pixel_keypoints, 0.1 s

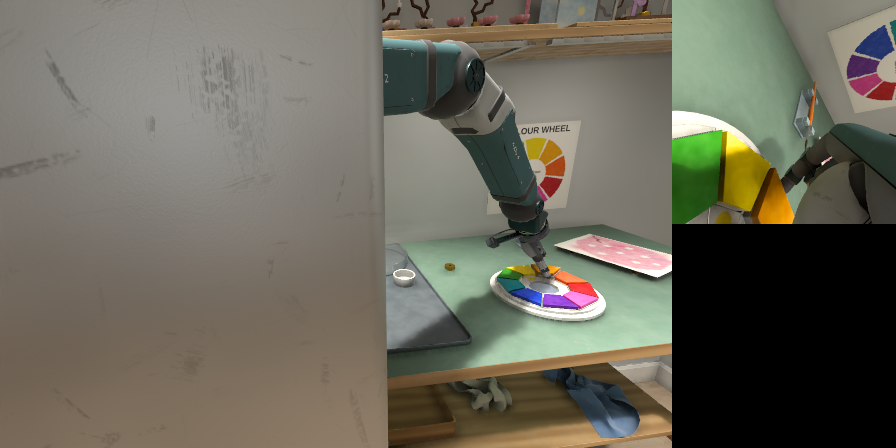R 518 109 759, 49 87 9, 39 -31 87, 26, tips 15 17 124, 15 73 125, 7 44 66. Base. Camera 406, -6 -95 -31

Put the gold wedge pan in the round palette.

R684503501706570510703561493t500505499i501495499m500500500 B500500500
